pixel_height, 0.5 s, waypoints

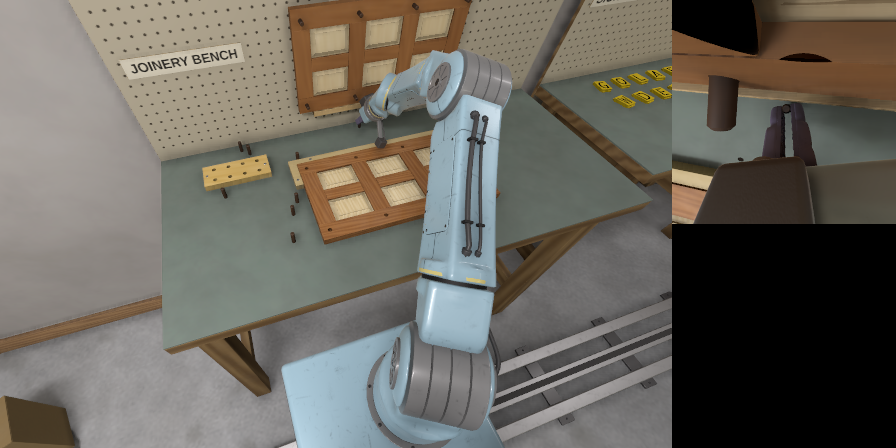R 74 600 829, -35 77 53, 83 0 55, 7. Base. Camera 634, 0 80 59, 100 0 0

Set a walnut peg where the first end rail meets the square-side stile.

R363113068500500501493 B500500500
